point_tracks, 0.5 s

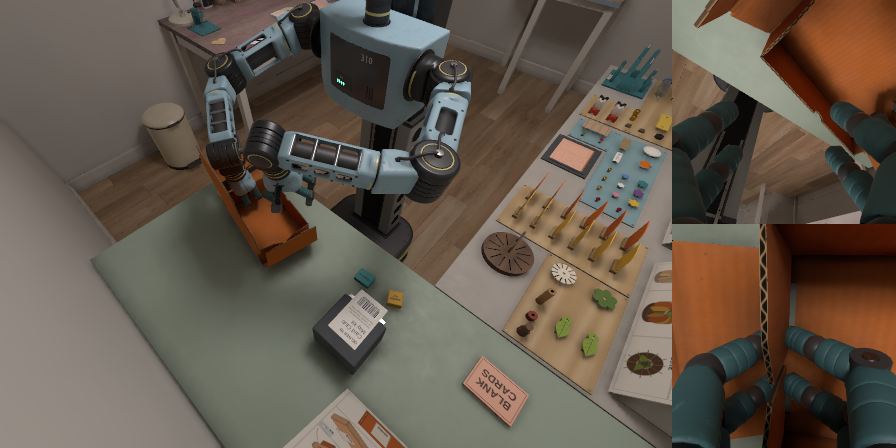R -265 -85 967, 3 38 92, 60 73 -32, 0, tips 19 -6 130, 19 7 128, -19 6 126, -19 -8 127. L -105 -72 776, 10 32 94, -99 -4 12, 63, tips 19 40 131, 19 -39 131, -19 -40 131, -19 40 131. Base. Camera 752, 0 -59 -81
0: (236.4, 174.9, 0.856)
1: (247.1, 193.1, 0.970)
2: (250.4, 197.7, 0.964)
3: (0.019, -0.006, 0.130)
4: (0.019, 0.007, 0.128)
5: (-0.019, 0.006, 0.126)
6: (-0.019, -0.008, 0.127)
10: (279.1, 170.6, 0.663)
11: (276.0, 193.4, 0.781)
12: (308.8, 194.2, 0.771)
13: (0.019, 0.040, 0.131)
14: (0.019, -0.039, 0.131)
15: (-0.019, -0.040, 0.131)
16: (-0.019, 0.040, 0.131)
base: (0.000, 0.000, 0.000)

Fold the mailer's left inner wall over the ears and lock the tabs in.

0: (236.1, 176.2, 0.860)
1: (247.1, 194.1, 0.974)
2: (250.4, 198.6, 0.968)
3: (0.019, 0.007, 0.123)
4: (0.019, -0.010, 0.120)
5: (-0.019, -0.004, 0.122)
6: (-0.019, 0.006, 0.120)
10: (284.5, 188.8, 0.600)
11: (278.6, 207.5, 0.719)
12: (310.3, 189.8, 0.721)
14: (0.019, -0.040, 0.131)
